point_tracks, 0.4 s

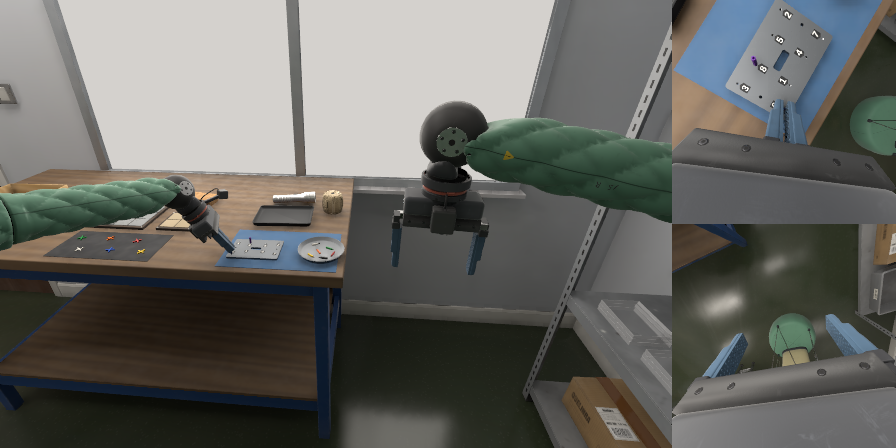R 160 63 560, 0 88 47, 98 9 -17, 110. L -306 65 973, 48 70 52, 25 46 -85, 4. Camera 550, 0 -88 -47
0: (442.4, 193.8, 0.504)
1: (391.9, 256.8, 0.571)
2: (472.9, 265.1, 0.549)
10: (199.5, 215.8, 0.910)
11: (228.4, 247.9, 0.962)
12: (228.5, 243.6, 0.983)

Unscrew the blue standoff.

0: (442.3, 193.8, 0.504)
1: (391.8, 256.8, 0.571)
2: (472.9, 265.1, 0.549)
10: (202.3, 221.4, 0.883)
11: (230.2, 247.5, 0.965)
12: (226.3, 245.0, 0.977)
